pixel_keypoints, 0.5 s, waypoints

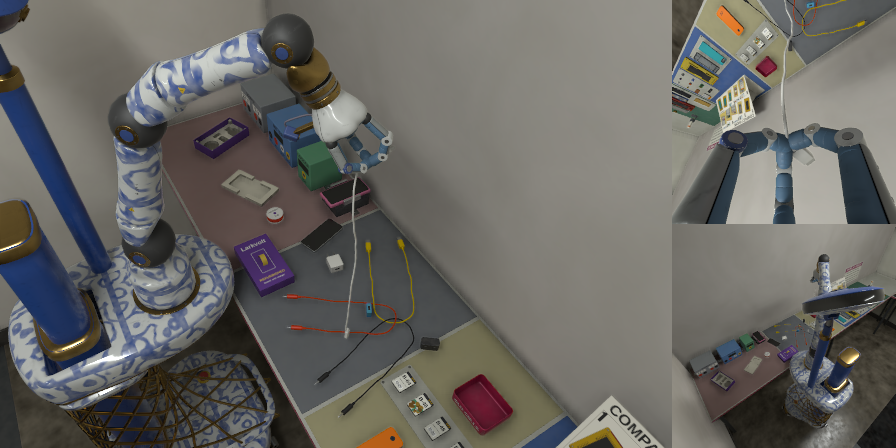R 60 -98 895, 51 65 56, 56 -75 35, 0, tips 0 2 131, 8 8 131, -7 4 131. Base. Camera 1180, 0 -69 -73

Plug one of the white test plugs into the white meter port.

R497299469530396466541373473t500517484i479485477m520488478 B500500500
